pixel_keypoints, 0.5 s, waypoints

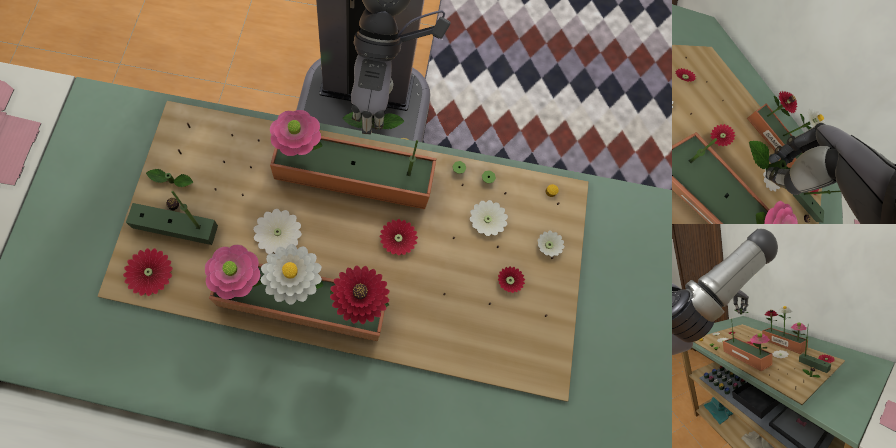R 59 -162 921, 0 32 95, -21 93 -31, 4, tips 13 29 104, 20 45 106, 6 47 106, -9 35 49. Base. Camera 1859, -1 -32 -95

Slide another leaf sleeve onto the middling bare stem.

R593289497583344496580360498t500506498i499496499m499495498r500500500 B500500500
